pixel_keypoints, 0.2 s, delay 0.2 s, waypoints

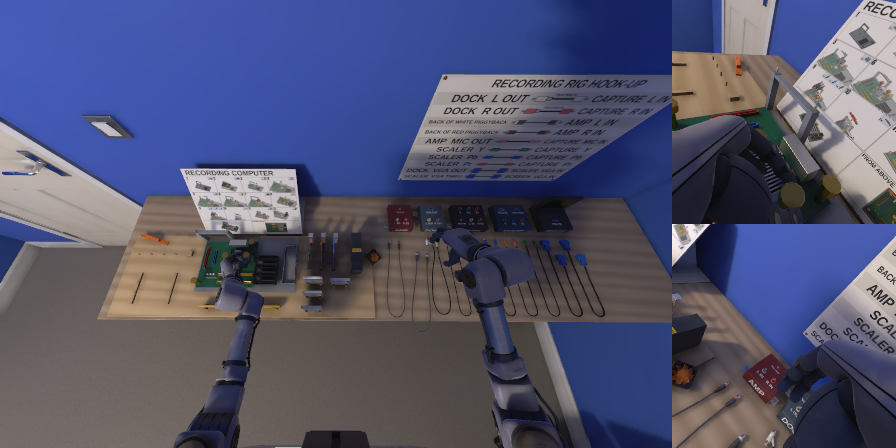R 331 86 707, 0 41 91, -26 -88 40, 62, tips 15 8 124, 24 85 125, 5 85 125, -11 40 66, -27 38 59. L -349 125 864, 32 -31 89, 94 16 -28, 9, tips 13 -30 124, 22 -62 125, 5 -45 63, -12 -43 56, -28 -40 51. Base. Head 0 66. Camera 926, 0 -41 -91

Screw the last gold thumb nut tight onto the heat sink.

R622519500610560497596519503t500499500i500500500m500500500r500500500l499500499 L384568488410546492406545488t506475491i498522490r500500500l500500500 B500500500 E501500
